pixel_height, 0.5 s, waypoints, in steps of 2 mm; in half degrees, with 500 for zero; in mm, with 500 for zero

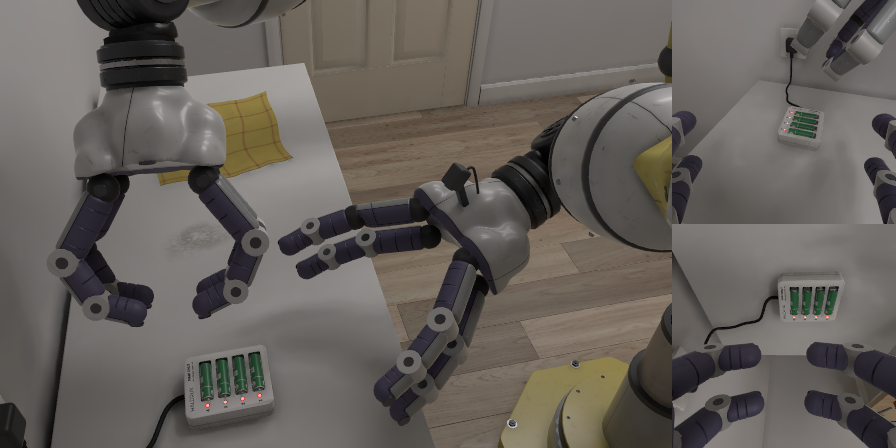R -182 525 425, 6 84 -54, 98 4 18, 46, tips 29 -35 210, 29 36 211, -29 35 211, -29 -35 211. L 3 578 460, -83 36 -43, -46 0 89, 202, tips 29 117 234, 29 -117 234, -29 -117 234, -29 117 235. Camera 1526, -1 68 73, 100 2 0

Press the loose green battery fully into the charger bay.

done
